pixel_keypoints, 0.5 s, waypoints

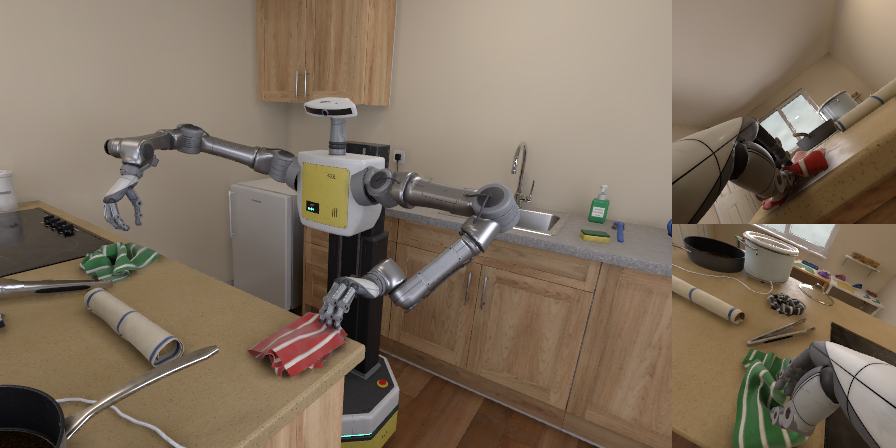R -628 -1 1222, 23 93 28, -61 36 -71, 24, tips 15 30 134, 25 70 136, 7 71 136, -11 71 131. L -17 217 900, -51 75 -43, 34 64 69, 0, tips 18 -46 133, 25 -60 136, 6 -58 135, -11 -53 131. Base. Camera 1400, 4 -96 -28

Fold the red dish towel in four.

R281442500304493503288503497t500500500i500501500m500501500r500500500 L523584529499647524497640525t501490496i498509497m500503498 B500500500
